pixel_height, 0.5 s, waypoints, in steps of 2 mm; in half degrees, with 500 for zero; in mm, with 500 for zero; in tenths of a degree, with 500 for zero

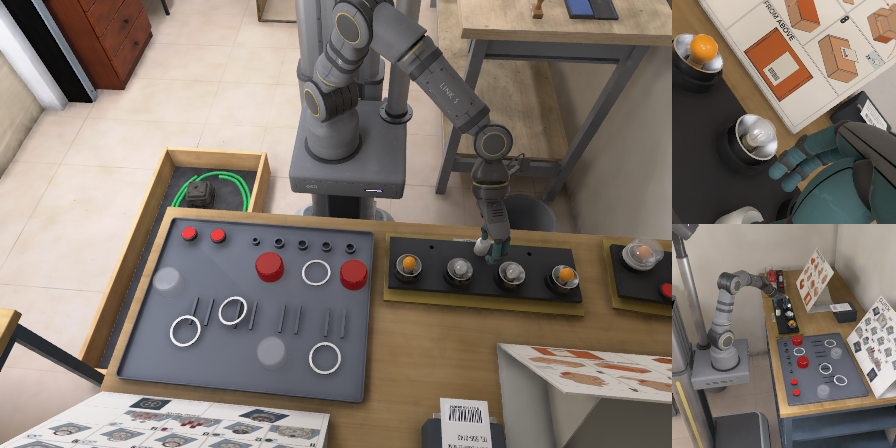R 282 775 454, 0 100 0, 12 0 -99, 35, tips 13 15 105, 20 63 106, 5 63 105. Base. Camera 1735, -2 83 55, 100 3 0

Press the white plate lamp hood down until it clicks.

R487252473500500500500t500500500i500500500m500500500 B500500500
